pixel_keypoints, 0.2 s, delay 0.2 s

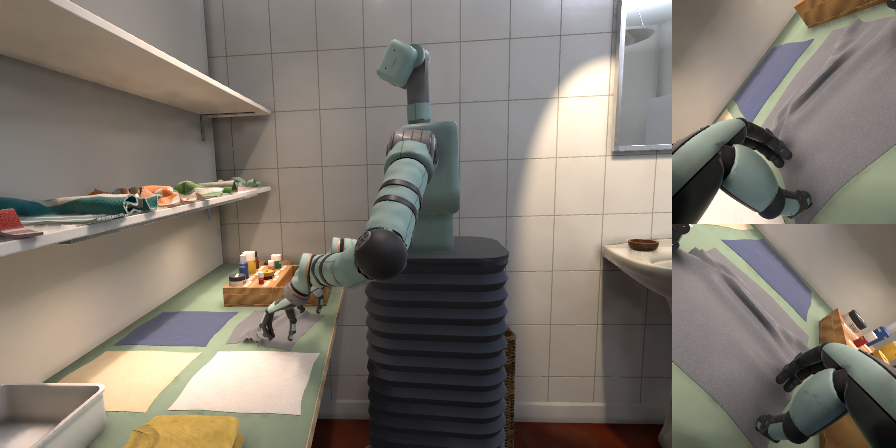R -77 252 1227, 2 99 14, -96 -2 29, 37, tips 13 14 104, 18 64 105, 4 64 105. L -139 280 1041, 2 99 14, 96 2 -29, 37, tips 12 -15 104, 18 -64 105, 4 -64 105. Base. Camera 438, -4 -99 -14

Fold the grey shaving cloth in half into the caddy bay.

R472569500481629501465626499t500500500i500500500m500500500 L442598501457668500433664502t500500500i501500500m500500500
